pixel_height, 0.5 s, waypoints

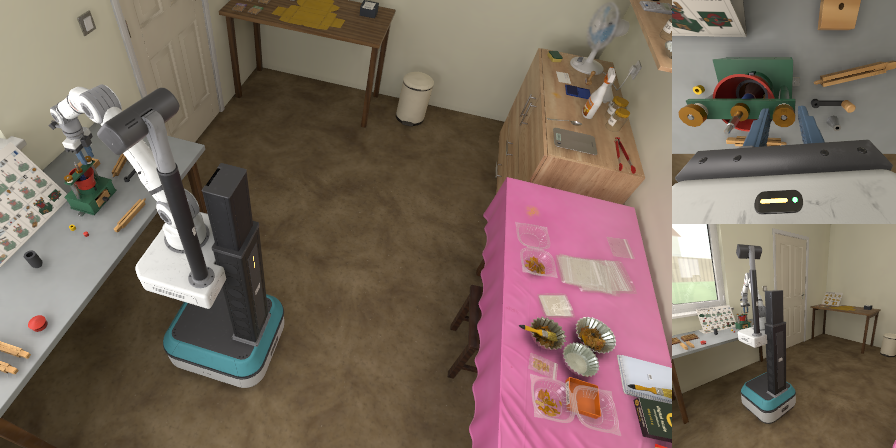R -945 1249 1337, 1 100 0, 19 0 98, 37. Base. Camera 1441, 6 77 64, 100 -7 0

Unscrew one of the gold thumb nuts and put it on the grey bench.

R086157192500505500463 B500500500
